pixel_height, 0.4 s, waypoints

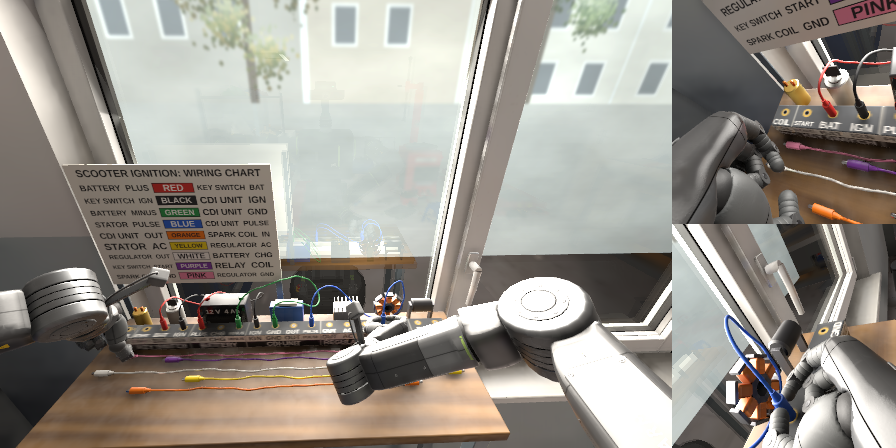R 117 496 497, -7 43 90, 99 -5 10, 2, tips 20 34 106, 18 59 109, 6 45 63, -10 43 56, -22 42 51. L -397 432 356, 3 100 4, 70 0 -72, 9, tips 18 -30 106, 18 -64 108, 7 -44 74, -10 -41 66, -21 -40 60. Base. Camera 547, 0 43 90, 100 0 0

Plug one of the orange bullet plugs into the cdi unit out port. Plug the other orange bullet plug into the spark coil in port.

R385323063500500500507t499495501i499506499m500498506r500499503l501499503 L125351109495511506500t500499500i500500500m500500500r500500500l501500500 B500501500
